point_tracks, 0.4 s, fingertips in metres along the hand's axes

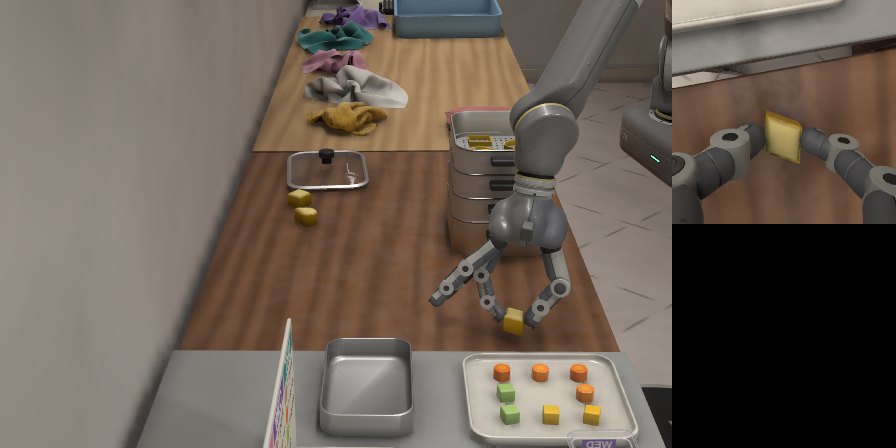R 268 128 1586, -12 97 19, -96 -16 23, 25, tips 0 -26 176, 30 114 165, 0 23 177, -30 111 168. Base. Camera 788, -2 -92 -39
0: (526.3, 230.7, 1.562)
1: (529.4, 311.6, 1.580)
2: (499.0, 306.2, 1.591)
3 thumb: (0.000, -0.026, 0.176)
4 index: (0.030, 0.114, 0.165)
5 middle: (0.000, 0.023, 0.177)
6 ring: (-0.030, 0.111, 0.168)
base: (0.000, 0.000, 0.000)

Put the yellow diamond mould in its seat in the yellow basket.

0: (528.6, 164.9, 1.566)
1: (522.2, 245.2, 1.587)
2: (502.7, 240.0, 1.599)
3 thumb: (0.000, -0.023, 0.175)
4 index: (0.030, 0.105, 0.171)
5 middle: (0.000, 0.017, 0.176)
6 ring: (-0.030, 0.114, 0.166)
